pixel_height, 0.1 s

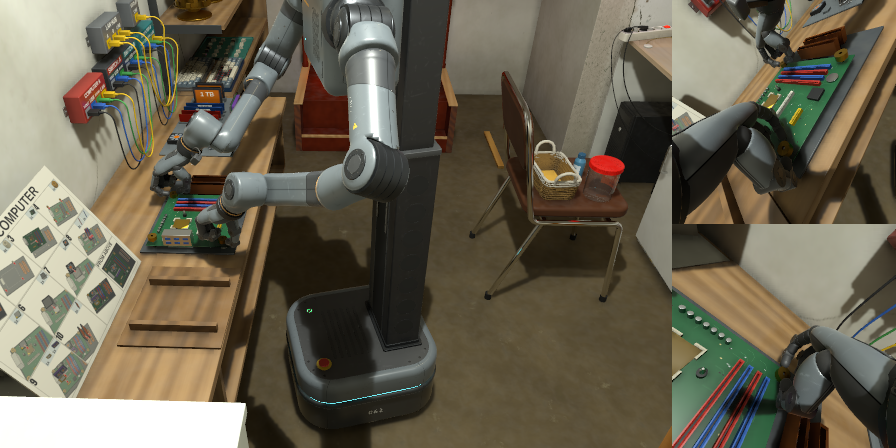R -440 842 1263, 0 100 1, -100 0 3, 6, tips 14 30 107, 25 61 109, 6 44 71, -13 40 63. L -278 843 1060, 0 100 0, 86 0 -51, 14, tips 18 -25 107, 26 -68 109, 6 -44 75, -13 -40 67. Base. Camera 872, 0 60 80, 100 0 0

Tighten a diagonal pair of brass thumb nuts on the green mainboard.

R173194030500528500494t506517492i498482489m500500498r500500498 L221241030t500500500i500500500m500500499r500500499 B500500500
